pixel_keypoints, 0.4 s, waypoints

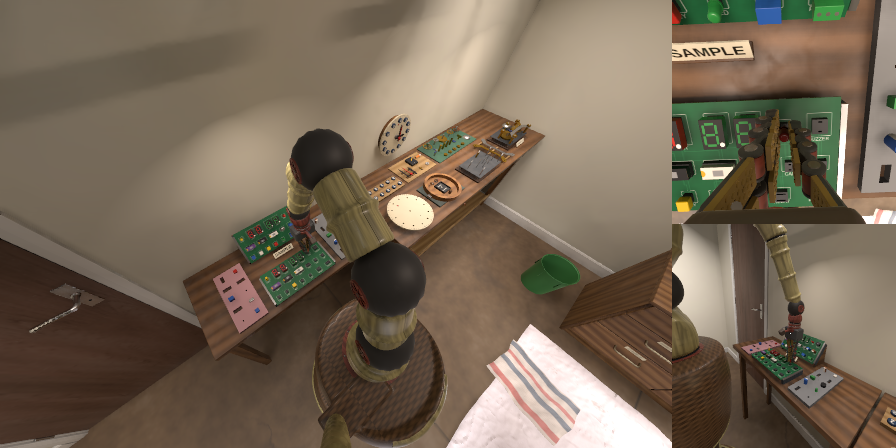R -135 107 1021, -1 59 81, 78 -50 37, 9. Base. Camera 959, 0 -59 -81

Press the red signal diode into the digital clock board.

R467513504468536506471533501 B500500500
